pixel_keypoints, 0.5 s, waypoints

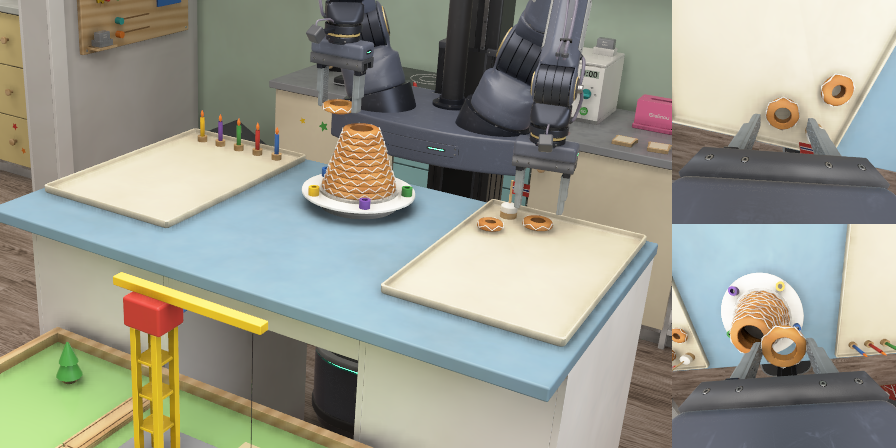R 7 -231 1873, -5 92 39, -86 -24 45, 63. L 375 -37 1819, -4 92 38, -94 -17 30, 67. Base. Camera 704, 5 -92 -39

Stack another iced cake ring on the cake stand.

R529239486542339486509327486 L709376500677463500724474500 B500500500
